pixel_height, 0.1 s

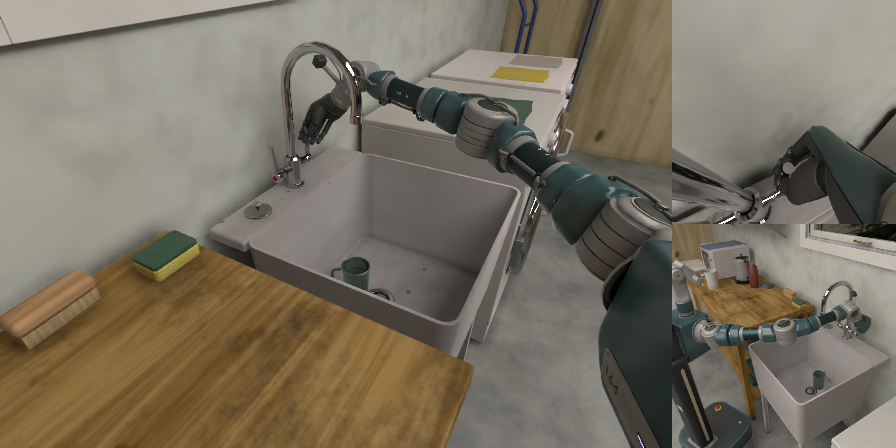R -95 408 999, -54 77 -32, -31 17 93, 1, tips 13 36 124, 21 46 124, 4 57 125, -12 44 119, -27 51 109. Camera 812, -1 57 82, 100 2 0

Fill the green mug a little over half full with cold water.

R304136403500500501505t500497500i500504500m500504500r499506501l500504500
